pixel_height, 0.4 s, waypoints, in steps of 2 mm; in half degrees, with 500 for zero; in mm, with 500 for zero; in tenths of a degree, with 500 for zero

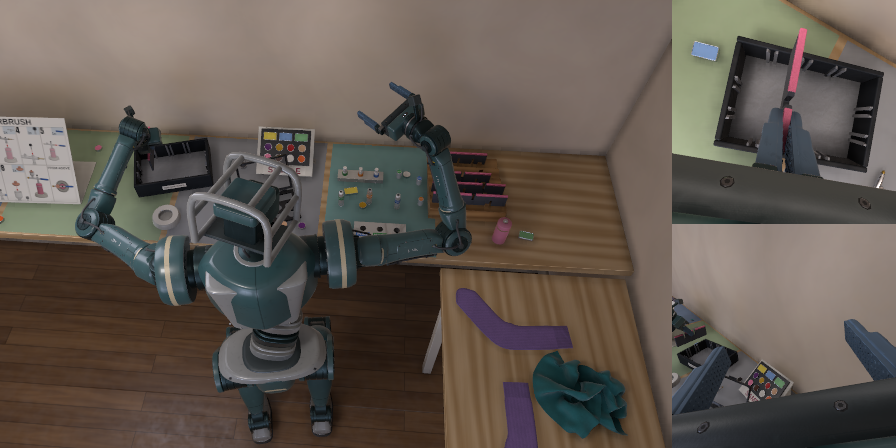R 104 1079 1148, -66 7 75, 72 -24 65, 110. L -621 1399 1284, -9 88 48, 98 0 19, 5. Base. Camera 2424, -1 82 57, 100 1 0

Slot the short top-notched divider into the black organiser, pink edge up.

R377100672 L147153482500500501495 B500500500
